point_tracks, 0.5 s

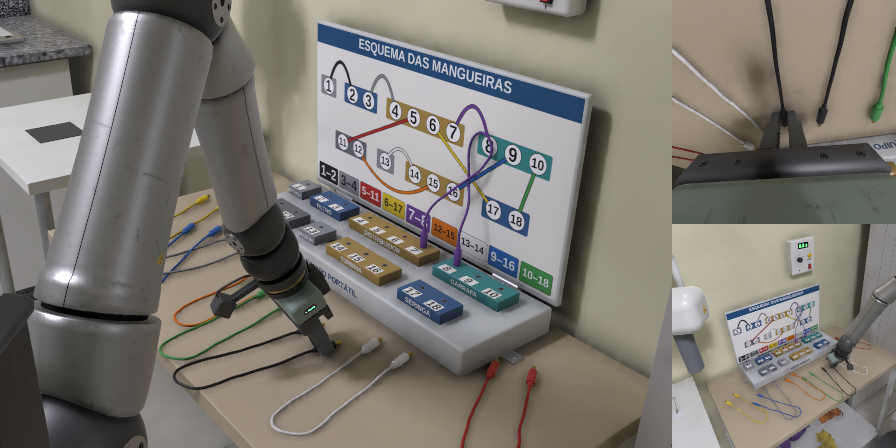R -21 165 1092, 36 74 57, -48 -38 79, 10. Base. Camera 639, 1 -90 -43
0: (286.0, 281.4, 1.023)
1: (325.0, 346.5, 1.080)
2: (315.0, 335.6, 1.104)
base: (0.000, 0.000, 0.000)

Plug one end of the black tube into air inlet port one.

0: (286.0, 252.2, 1.014)
1: (323.6, 317.4, 1.074)
2: (316.9, 310.6, 1.090)
